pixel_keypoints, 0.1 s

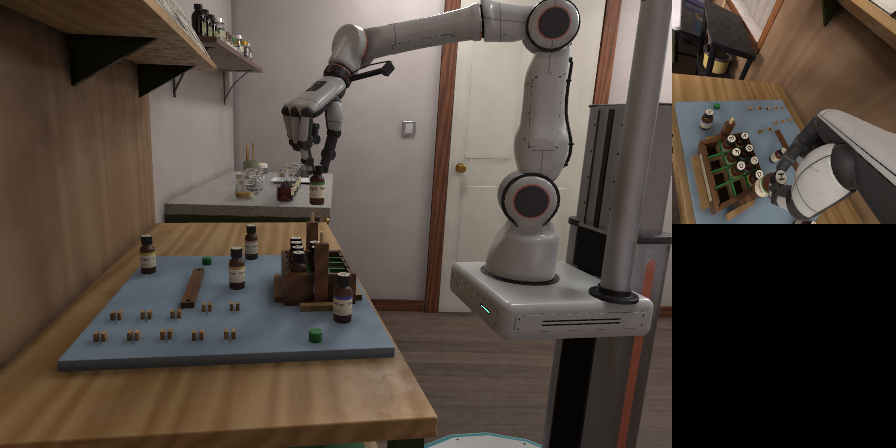R -42 -128 1050, -2 98 22, -70 14 -70, 8, tips 21 44 176, 23 83 178, 9 63 90, -14 59 81, -31 59 73. Base. Camera 365, 2 -98 -21

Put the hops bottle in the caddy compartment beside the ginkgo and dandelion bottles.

R478347480480433477474433482t502517495i503484494m500501499r500501499l501500500 B500500500
